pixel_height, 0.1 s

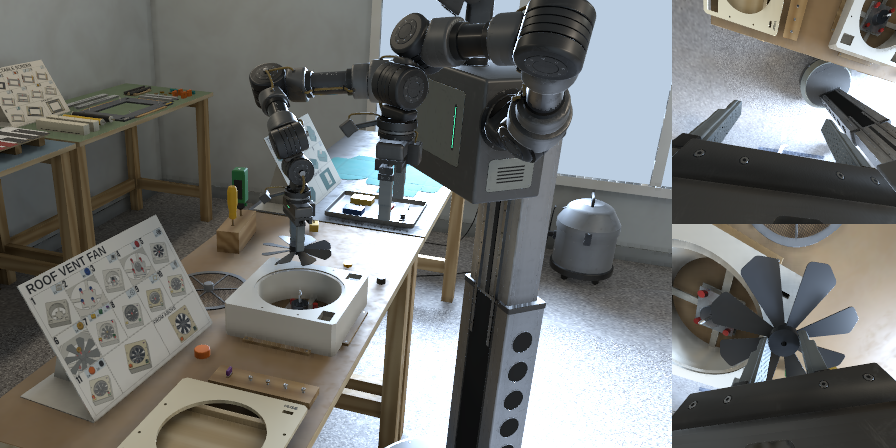R -80 735 1671, 0 100 0, -36 0 93, 39. L 114 422 1154, 0 100 0, 28 0 96, 110. Base. Camera 878, 1 38 93, 100 -3 0

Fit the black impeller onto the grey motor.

R298253143500500500461 L391201456500500500500 B500500500
